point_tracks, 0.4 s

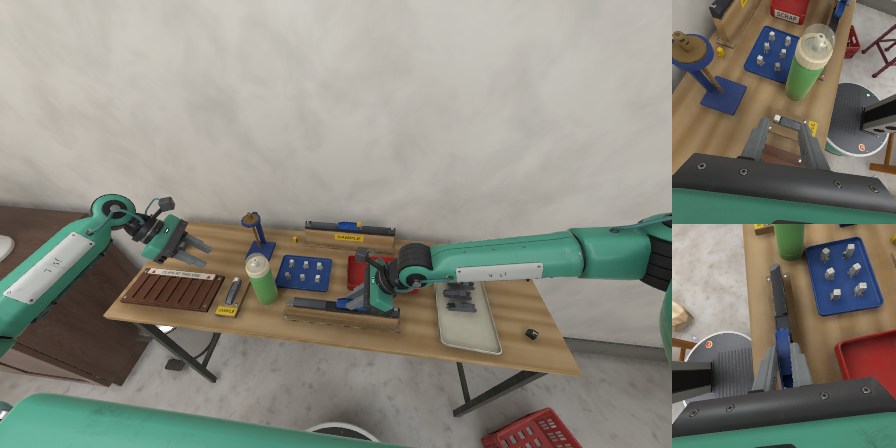R 41 195 627, -59 54 61, 11 -69 71, 17. L -350 85 649, 64 52 56, 6 69 -72, 38. Base. Camera 679, 0 -72 -70
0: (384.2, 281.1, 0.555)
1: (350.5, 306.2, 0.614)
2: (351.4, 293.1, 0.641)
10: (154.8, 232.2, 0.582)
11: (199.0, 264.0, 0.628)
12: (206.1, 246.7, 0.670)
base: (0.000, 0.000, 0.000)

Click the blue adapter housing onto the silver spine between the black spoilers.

0: (371.5, 283.0, 0.570)
1: (340.6, 304.7, 0.636)
2: (341.2, 297.6, 0.651)
10: (154.7, 232.3, 0.582)
11: (198.9, 264.0, 0.629)
12: (206.0, 246.7, 0.670)
